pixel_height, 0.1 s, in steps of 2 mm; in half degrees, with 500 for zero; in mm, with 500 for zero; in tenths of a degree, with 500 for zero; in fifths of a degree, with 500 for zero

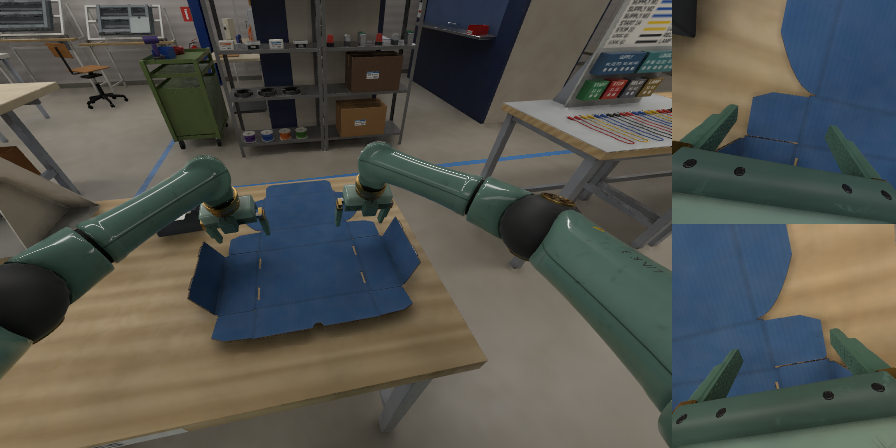R 64 457 519, -10 97 24, 98 6 18, 109. L -237 457 463, 2 97 26, 98 -6 18, 110. Base. Head -11 42. Camera 1346, 0 67 74, 100 0 0

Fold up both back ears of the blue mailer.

R359220442 L243235443 E500500
